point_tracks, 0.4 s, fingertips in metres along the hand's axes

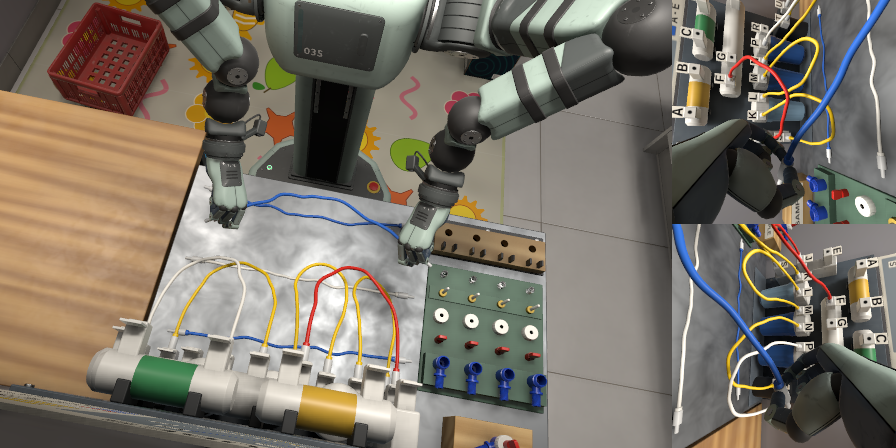R -199 -9 814, -48 59 64, 46 80 -39, 3, tips 14 28 90, 15 49 92, 6 38 53, -8 36 46. L 145 63 839, 21 71 67, 68 -60 43, 2, tips 15 -28 90, 16 -48 91, 5 -37 53, -8 -36 47. Base. Camera 956, 10 -39 -91
0: (243.6, 170.8, 0.737)
1: (215.8, 212.4, 0.819)
2: (220.6, 222.9, 0.810)
3 thumb: (0.014, 0.028, 0.090)
4 index: (0.015, 0.049, 0.092)
5 middle: (0.006, 0.038, 0.053)
6 ring: (-0.008, 0.036, 0.046)
10: (410.6, 208.6, 0.758)
11: (421.7, 254.8, 0.843)
12: (414.0, 262.8, 0.834)
13 thumb: (0.015, -0.028, 0.090)
14 index: (0.016, -0.048, 0.091)
15 middle: (0.005, -0.037, 0.053)
16 ring: (-0.008, -0.036, 0.047)
base: (0.000, 0.000, 0.000)

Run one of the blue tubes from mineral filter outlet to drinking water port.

0: (271.8, 154.0, 0.673)
1: (247.3, 210.7, 0.751)
2: (255.6, 219.1, 0.744)
3 thumb: (0.015, 0.034, 0.088)
4 index: (0.016, 0.042, 0.088)
5 middle: (0.006, 0.037, 0.053)
6 ring: (-0.008, 0.036, 0.047)
10: (427.2, 192.9, 0.708)
11: (425.9, 250.0, 0.788)
12: (416.2, 254.8, 0.780)
13 thumb: (0.017, -0.041, 0.083)
14 index: (0.018, -0.036, 0.084)
